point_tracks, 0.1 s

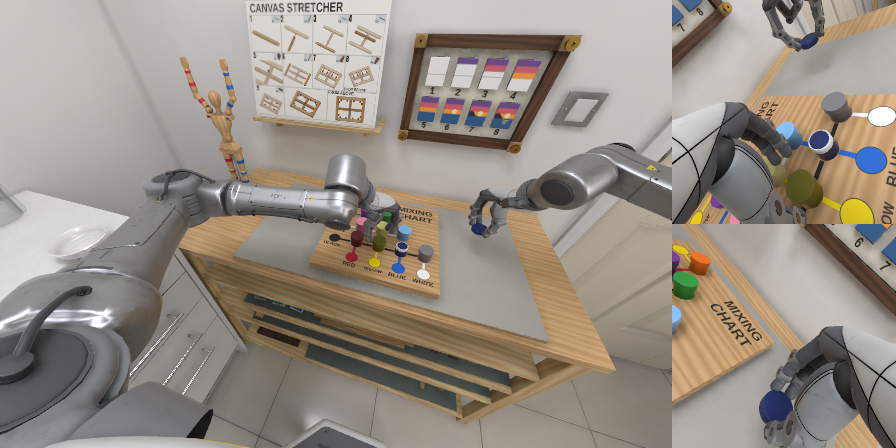R 387 4 615, 1 73 69, -5 -69 73, 31, tips 14 23 134, 27 70 136, 7 71 135, -11 46 60. L 122 25 629, 2 73 68, -83 38 -40, 56, tips 12 -14 134, 26 -86 136, 7 -86 136, -11 -43 69. Base. Camera 532, 0 -74 -67
0: (501.6, 187.1, 0.532)
1: (484.5, 231.3, 0.596)
2: (474.8, 218.2, 0.633)
3: (0.014, 0.023, 0.134)
4: (0.027, 0.070, 0.136)
5: (0.007, 0.071, 0.135)
6: (-0.011, 0.046, 0.060)
10: (385.2, 196.4, 0.547)
11: (368.6, 237.7, 0.614)
12: (389.8, 226.5, 0.644)
13: (0.012, -0.014, 0.134)
14: (0.026, -0.086, 0.136)
15: (0.007, -0.086, 0.136)
16: (-0.011, -0.043, 0.069)
base: (0.000, 0.000, 0.000)

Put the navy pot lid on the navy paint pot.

0: (478.7, 188.6, 0.528)
1: (462.8, 230.9, 0.597)
2: (455.7, 221.5, 0.623)
3: (0.015, 0.037, 0.131)
4: (0.025, 0.062, 0.134)
5: (0.007, 0.067, 0.133)
10: (372.5, 186.6, 0.545)
11: (357.8, 229.2, 0.612)
12: (379.1, 218.1, 0.642)
13: (0.013, -0.014, 0.134)
14: (0.025, -0.087, 0.136)
15: (0.007, -0.087, 0.136)
16: (-0.011, -0.044, 0.071)
